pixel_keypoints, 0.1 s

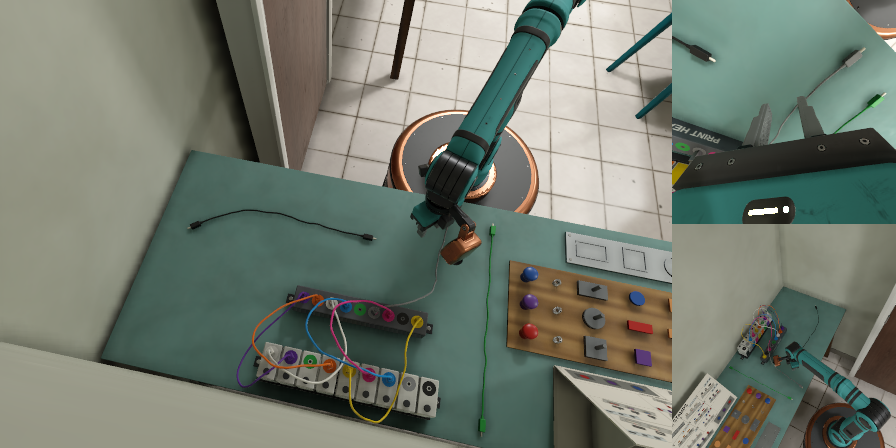R 229 9 1004, 1 46 89, 85 -48 23, 36. Camera 1002, 2 -42 -91

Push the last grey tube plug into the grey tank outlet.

R605451518596504510604478517
